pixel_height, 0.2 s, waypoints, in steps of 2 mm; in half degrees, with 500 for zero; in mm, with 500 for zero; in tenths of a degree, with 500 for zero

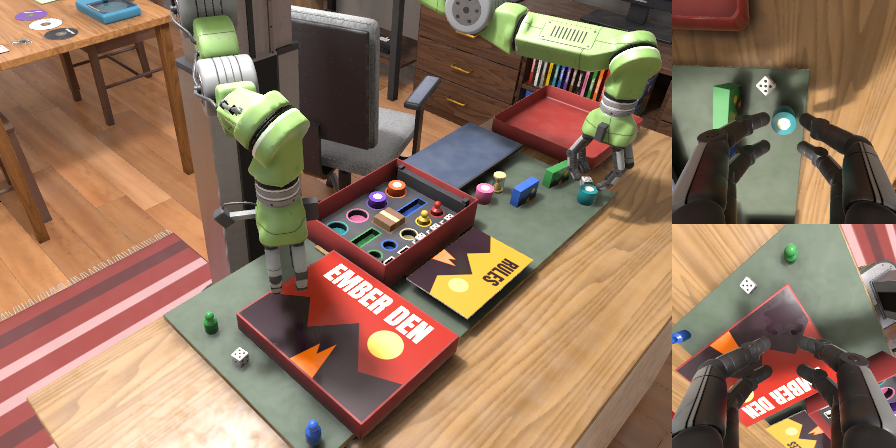R -76 617 637, 2 100 0, -18 0 98, 29, tips 18 -22 147, 18 23 147, -18 22 146, -18 -22 146. L 525 670 977, 0 100 0, 70 0 -71, 32, tips 18 24 146, 18 -24 146, -18 -24 147, -18 24 146. Base. Camera 1546, 0 63 78, 100 0 0

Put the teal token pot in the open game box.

R261289465499461501500t500500500i500500500m500500500r500500500 L593175438500500500501t500500500i500500500m500500500r500500500 B500500500
